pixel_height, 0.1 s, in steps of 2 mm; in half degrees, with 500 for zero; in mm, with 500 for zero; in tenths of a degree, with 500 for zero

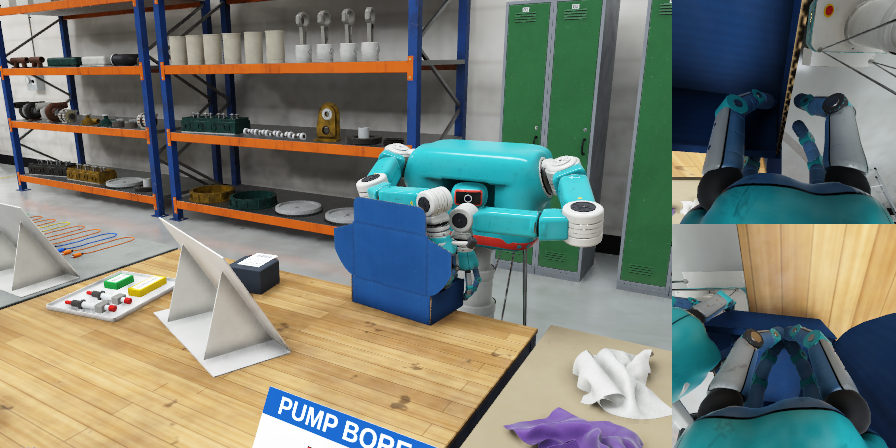R 270 556 1432, 14 99 -9, -98 12 -18, 4, tips 0 -8 124, 8 0 124, 0 9 123, -10 0 123. L 331 618 1514, 1 100 1, -21 0 98, 34, tips 0 24 123, 23 0 123, 0 -24 123, -23 0 123. Base. Camera 1454, -1 26 96, 100 2 0

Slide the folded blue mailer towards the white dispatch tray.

R444282449500500500496t500503497i495500496m500497497r503500497 L460292418500500500502t500501500i501500500m500500500r499500500 B500500500
